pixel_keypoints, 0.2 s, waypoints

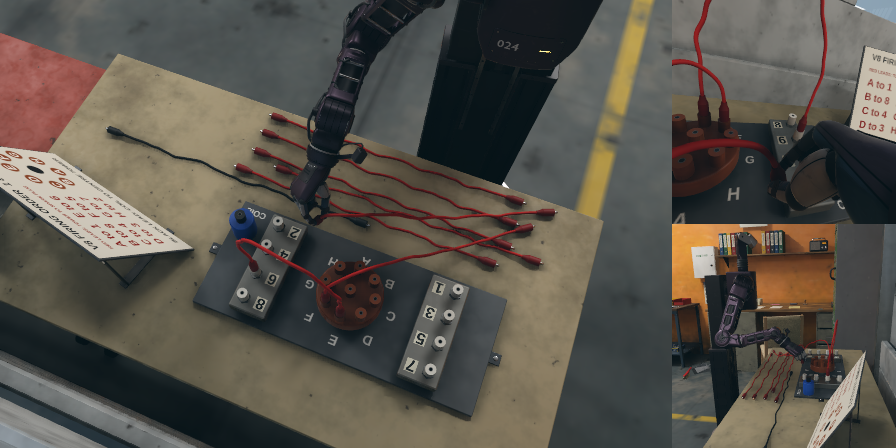R -34 -13 1171, 23 73 64, -81 51 -29, 3, tips 12 29 104, 13 52 105, 6 38 53, -8 35 47, -18 35 43. Base. Camera 1178, -1 -41 -91

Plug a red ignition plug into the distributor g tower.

R465474467491557436482562439t504526488i505474488m500500500r500500500l500499501 B500500500
